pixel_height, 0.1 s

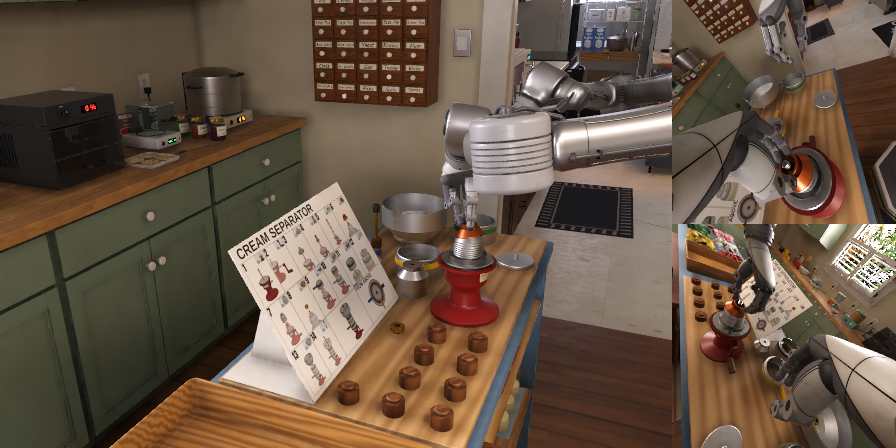R 386 412 1414, 0 100 0, -97 0 -26, 30, tips 15 28 134, 26 74 135, 7 74 136, -11 43 71. L 263 453 1192, 10 98 -16, 7 -16 -98, 26, tips 15 -30 134, 26 -73 135, 7 -72 135, -11 -47 60. Base. Camera 679, -1 35 93, 100 2 0

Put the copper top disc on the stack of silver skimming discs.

R500171267500500500501t500500500i500500500m500501499r500500499 L468222224508500506485t499475491i497514496m500510497r500500500 B500500500
